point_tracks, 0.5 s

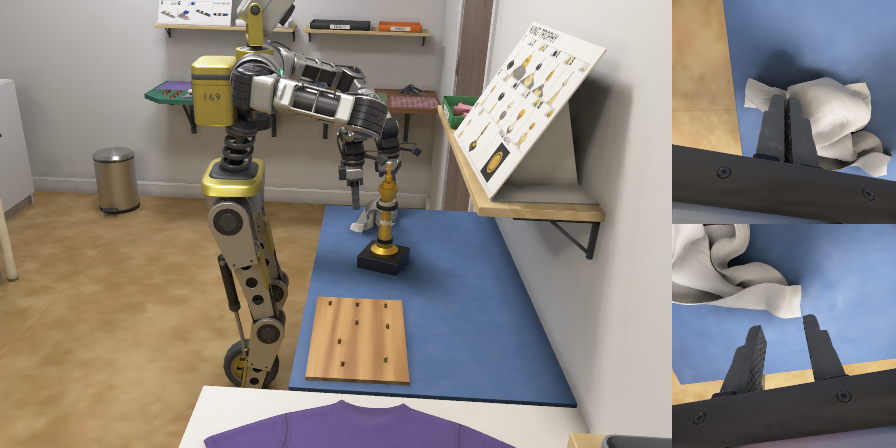R 58 -63 1784, 6 91 40, 0 41 -91, 34. L 177 -94 1903, 11 93 36, -30 38 -88, 3. Base. Camera 751, 2 -91 -41
0: (352.8, 162.7, 1.735)
1: (354.6, 198.3, 1.809)
2: (355.1, 205.1, 1.759)
10: (388.4, 156.1, 1.860)
11: (390.8, 194.3, 1.893)
12: (392.3, 191.9, 1.913)
base: (0.000, 0.000, 0.000)

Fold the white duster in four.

0: (353.7, 166.9, 1.741)
1: (355.2, 202.1, 1.814)
2: (355.4, 209.2, 1.765)
10: (388.3, 156.0, 1.859)
11: (390.8, 194.1, 1.894)
12: (392.2, 192.0, 1.911)
base: (0.000, 0.000, 0.001)
